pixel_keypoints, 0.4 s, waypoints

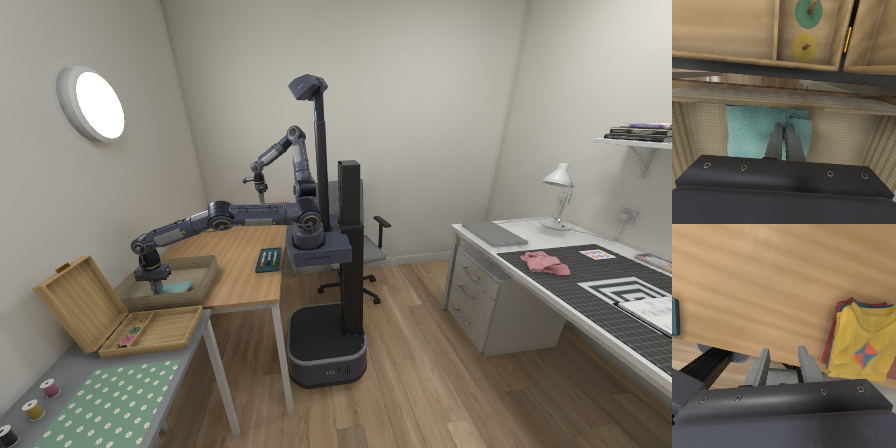R -481 -146 1701, 3 92 38, -46 -33 83, 40. L -732 283 1076, -2 93 38, -99 3 -13, 5. Base. Camera 1490, -3 -92 -39

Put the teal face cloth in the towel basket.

R423438500 L317562511318599510327599509
